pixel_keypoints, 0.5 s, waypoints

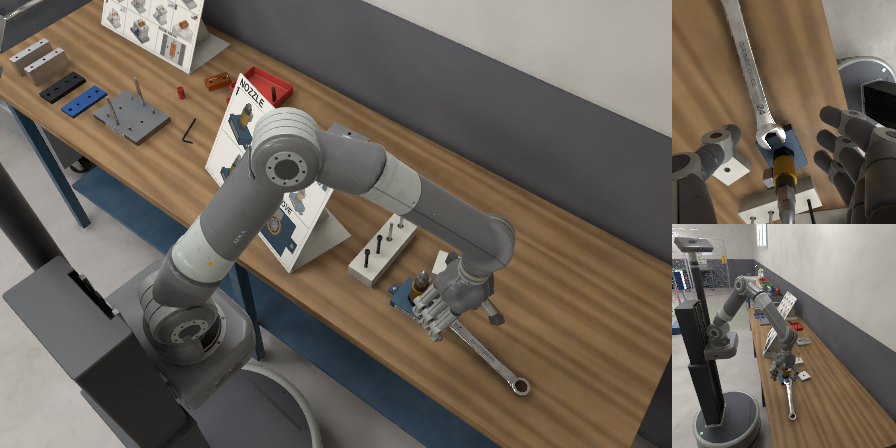R 244 191 1242, -8 57 82, -89 33 -32, 90, tips 0 -63 176, 30 49 178, 0 50 178, -30 50 178. Base. Camera 1237, 1 -58 -81

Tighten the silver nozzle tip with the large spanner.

R654625514648650511626677515t500521500i500483500m500483500r500483500 B500500500
